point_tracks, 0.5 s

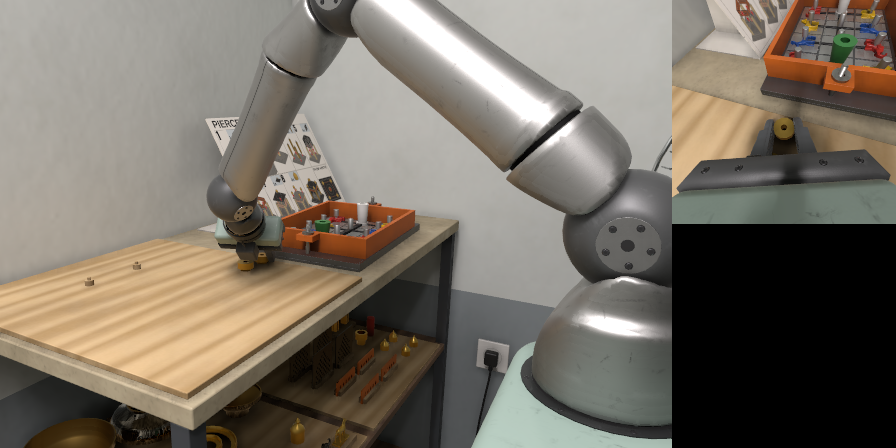R -141 58 1026, 8 45 89, 99 4 -11, 27. Base. Camera 328, 1 -97 -24
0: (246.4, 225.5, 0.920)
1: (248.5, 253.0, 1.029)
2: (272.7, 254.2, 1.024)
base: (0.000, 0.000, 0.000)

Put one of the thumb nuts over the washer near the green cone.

0: (260.5, 207.1, 0.915)
1: (263.6, 236.8, 1.024)
2: (282.9, 237.7, 1.020)
